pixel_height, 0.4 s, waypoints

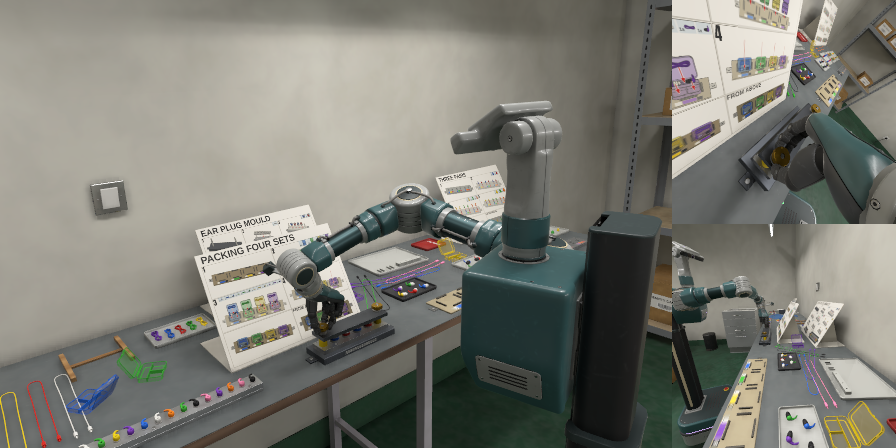R -60 584 1121, -1 100 1, 57 0 82, 21, tips 15 27 124, 24 63 125, 6 63 125, -10 43 55, -22 42 50. Base. Camera 668, -1 27 96, 100 5 0

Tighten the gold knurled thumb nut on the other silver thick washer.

R321325084500506500501t500499500i500501500m500501500r500499500l501499500 B500500500
